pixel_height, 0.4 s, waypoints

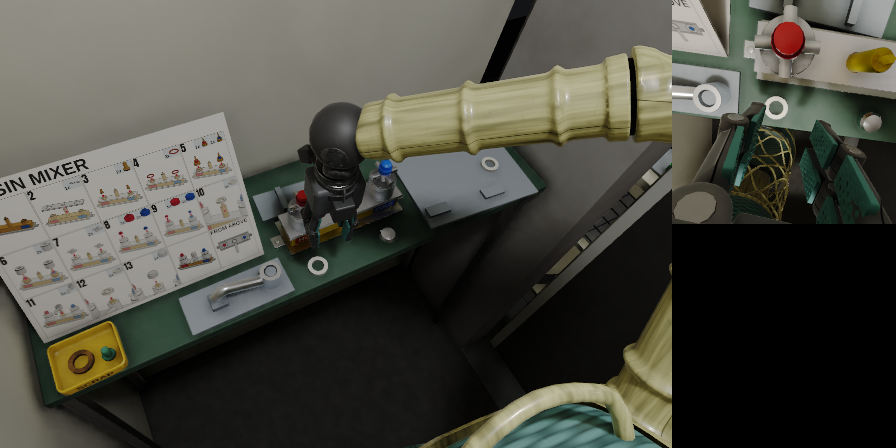R 46 700 443, -1 100 1, 94 1 33, 46. Base. Camera 832, 7 84 54, 100 -8 0

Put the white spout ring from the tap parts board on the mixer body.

R358196180500508499500 B500500500
